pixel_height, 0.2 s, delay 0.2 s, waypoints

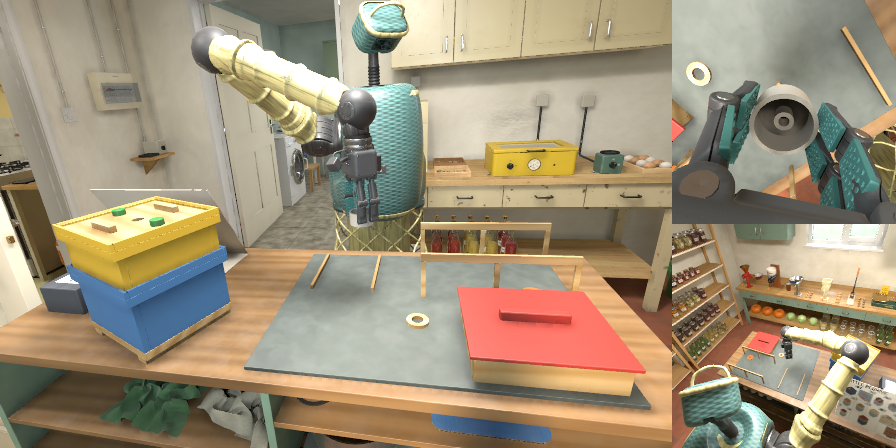R 41 272 831, 0 100 0, -36 0 93, 56. Base. Camera 497, -2 34 94, 100 7 0

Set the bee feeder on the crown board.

R318201259500505501490 B500500500
